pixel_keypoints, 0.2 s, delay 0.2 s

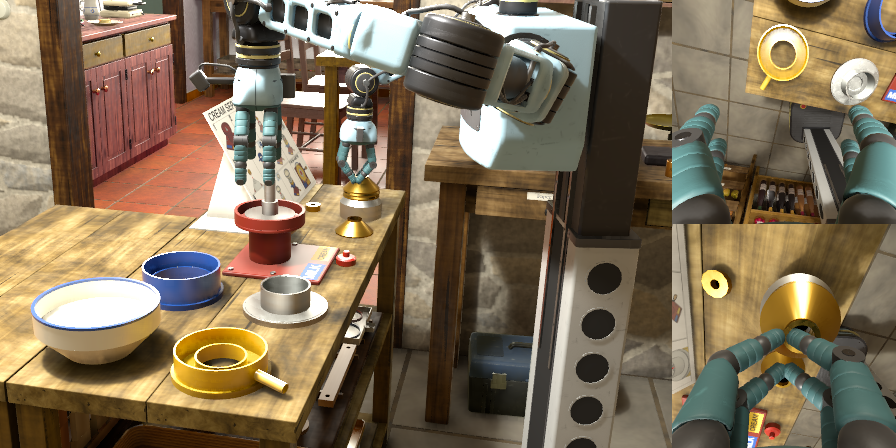R 45 -110 1939, -6 95 30, 100 4 6, 0, tips 19 -6 130, 19 9 131, -19 6 130, -19 -5 130. L -106 -85 1161, -2 94 33, 0 -33 94, 112, tips 19 66 131, 19 -66 131, -19 -66 131, -19 66 131. Base. Camera 631, 2 -94 -33

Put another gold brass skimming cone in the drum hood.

R522351500511427500526429500t500491500i500508500m500508500r500491500 L422278500
